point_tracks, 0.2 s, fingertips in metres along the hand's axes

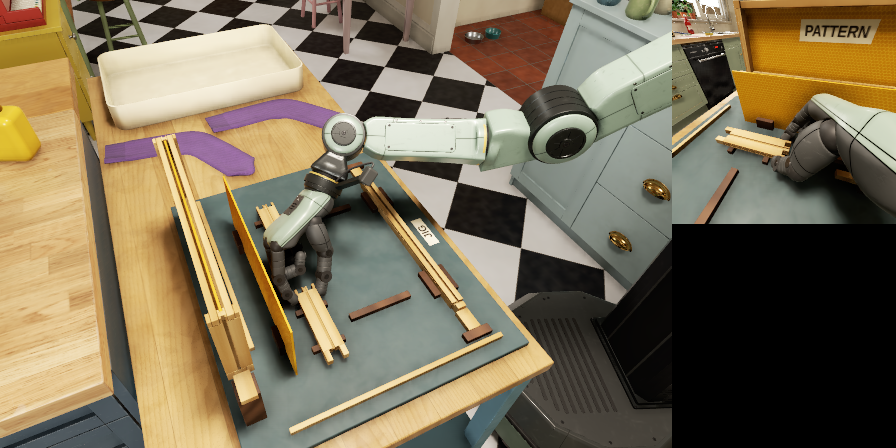R -49 110 751, 19 95 23, -91 26 -32, 14, tips 20 34 148, 20 81 150, 8 52 86, -13 48 75. Base. Camera 658, 1 -69 -73
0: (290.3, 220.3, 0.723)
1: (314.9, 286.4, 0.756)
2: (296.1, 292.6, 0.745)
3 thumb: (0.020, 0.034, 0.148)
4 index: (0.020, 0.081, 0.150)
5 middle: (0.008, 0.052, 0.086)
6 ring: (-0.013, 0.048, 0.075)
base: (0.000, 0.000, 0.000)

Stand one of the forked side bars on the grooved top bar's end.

0: (289.8, 215.6, 0.715)
1: (310.9, 283.8, 0.746)
2: (299.6, 287.5, 0.739)
3 thumb: (0.024, 0.071, 0.133)
4 index: (0.027, 0.042, 0.134)
5 middle: (0.008, 0.052, 0.082)
6 ring: (-0.014, 0.048, 0.072)
